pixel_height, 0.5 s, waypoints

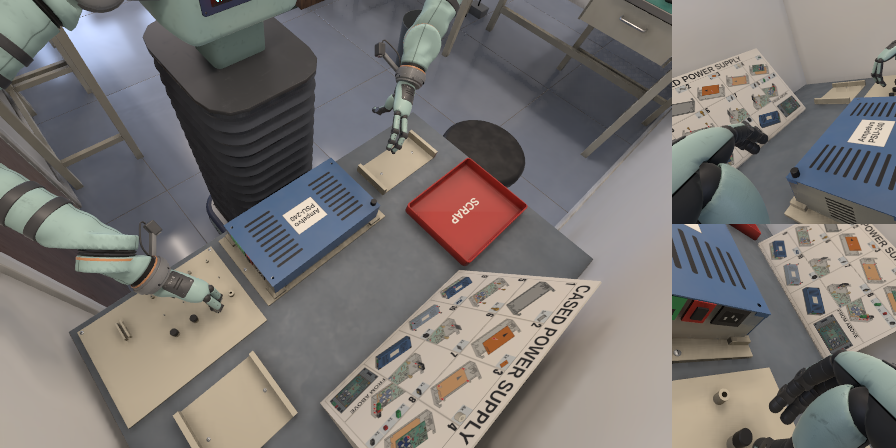R -195 673 187, 7 100 -2, 95 -7 -31, 22, tips 13 22 104, 18 57 106, 4 57 105. L 146 579 554, -45 86 -24, -16 18 97, 81, tips 13 31 88, 18 -110 90, 3 -111 91. Base. Camera 731, 7 88 48, 100 -8 0

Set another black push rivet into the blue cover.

R211303023500501500501t500500500i500500500m500500500 L378131153t500500500i500500500m500500500 B500500500
